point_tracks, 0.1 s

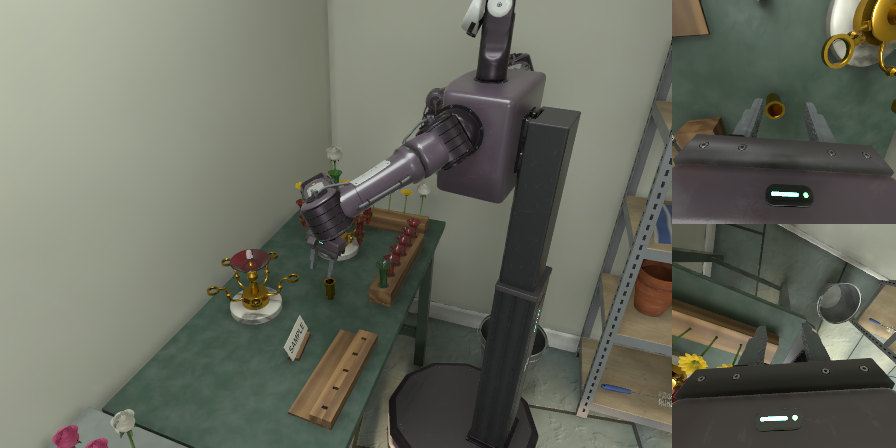R 369 -204 1890, 3 86 51, 100 -7 6, 44. L -42 135 1456, -12 85 52, -83 -38 42, 53. Base. Camera 984, -3 -86 -51
0: (431.9, 141.6, 1.829)
1: (421.5, 171.3, 1.888)
2: (437.7, 170.3, 1.892)
10: (325.7, 234.5, 1.394)
11: (311.4, 262.8, 1.471)
12: (331.0, 272.9, 1.441)
base: (0.000, 0.000, 0.000)

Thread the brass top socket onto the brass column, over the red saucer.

10: (326.0, 233.7, 1.408)
11: (312.9, 264.7, 1.477)
12: (335.4, 270.2, 1.459)
